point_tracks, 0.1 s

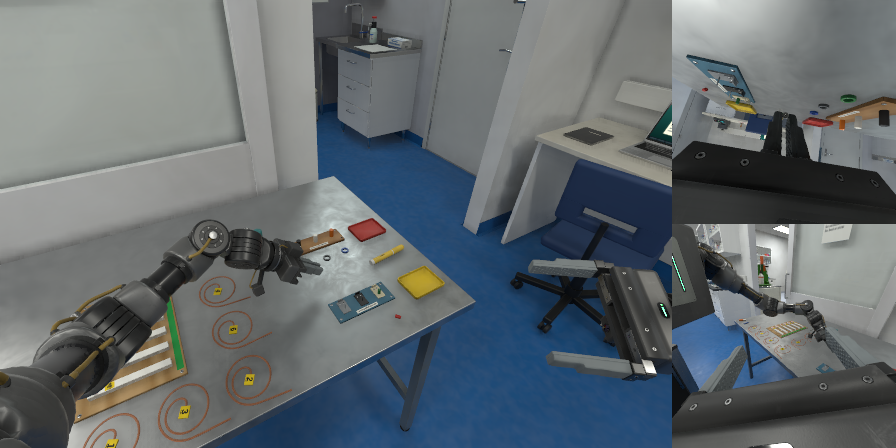R 263 105 415, -98 -6 20, 17 -78 60, 110. L -51 113 856, 70 28 65, -45 -53 72, 7. Camera 1463, 0 -80 -60
0: (662.9, 319.5, 0.391)
1: (561.2, 362.5, 0.376)
2: (538.5, 263.2, 0.454)
10: (276.4, 257.4, 0.777)
11: (312.9, 264.2, 0.865)
12: (317.3, 270.9, 0.846)

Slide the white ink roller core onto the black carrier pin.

0: (662.6, 319.3, 0.391)
1: (561.0, 362.3, 0.376)
2: (538.3, 263.0, 0.454)
10: (276.5, 257.3, 0.779)
11: (313.6, 265.0, 0.864)
12: (316.8, 270.1, 0.849)
